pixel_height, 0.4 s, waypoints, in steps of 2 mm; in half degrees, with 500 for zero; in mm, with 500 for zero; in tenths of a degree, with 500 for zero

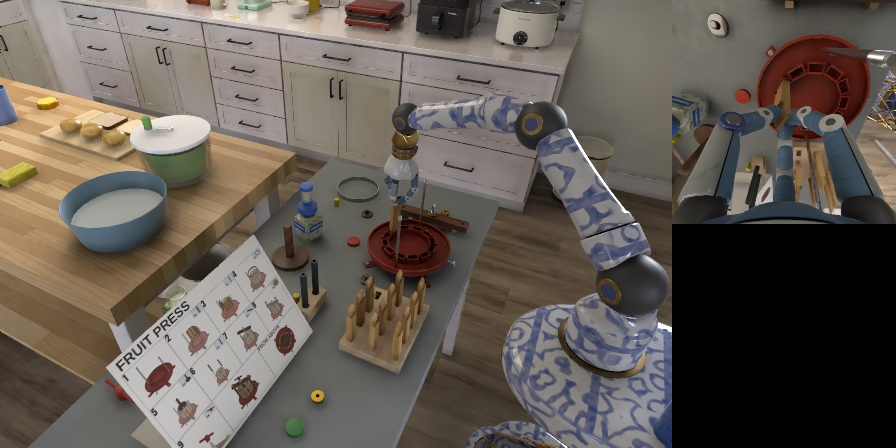R 164 754 1094, -2 100 5, 54 5 -84, 3, tips 0 -13 146, 6 6 143, -6 6 143. Base. Camera 1703, -1 61 79, 100 1 0

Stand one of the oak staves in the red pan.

R396202469499501500497t500515491i490490492m511490492 B499501500
